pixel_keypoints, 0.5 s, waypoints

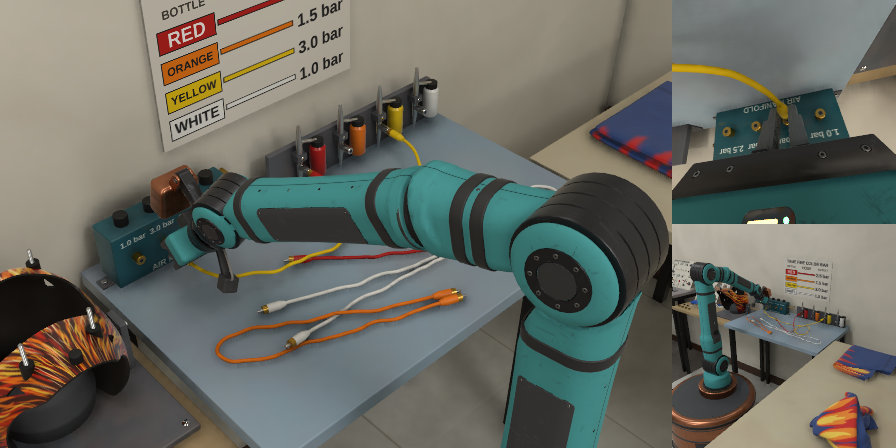R -241 48 1439, -43 30 85, -74 43 -52, 12. Camera 992, -1 -78 -62

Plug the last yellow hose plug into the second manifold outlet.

R367505506350534503339541508
